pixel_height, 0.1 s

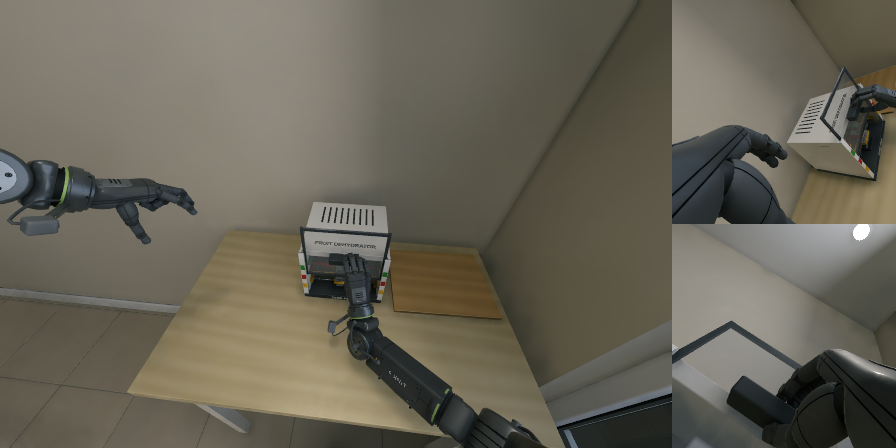R 30 507 416, -15 2 99, -3 -100 1, 14, tips 12 25 105, 17 52 105, 4 52 105, -11 51 103, -23 49 92. L -311 297 334, 15 98 15, -68 21 -70, 77, tips 13 6 104, 20 -84 105, 5 -84 105, -8 -33 55, -18 -33 50. Base. Camera 719, 0 67 74, 100 0 0

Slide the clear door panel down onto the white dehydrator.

R345271165488500501486t501528489i500485494m500494497r501495498l499501500 L168222422500500500500t500501500i500499500m500500500r500500499l500500500 B500500500
